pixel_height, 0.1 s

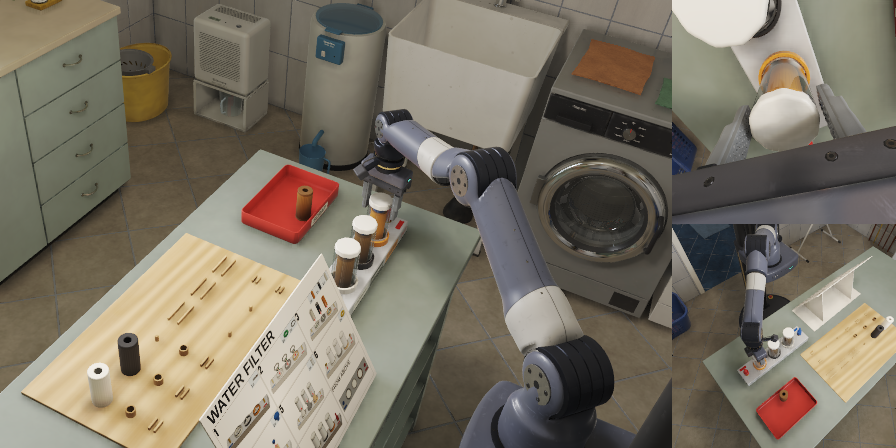R 215 1069 1365, 0 100 0, -85 0 53, 64. Base. Camera 1198, 7 64 77, 99 -10 0

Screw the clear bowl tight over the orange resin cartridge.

R379207129500499500500
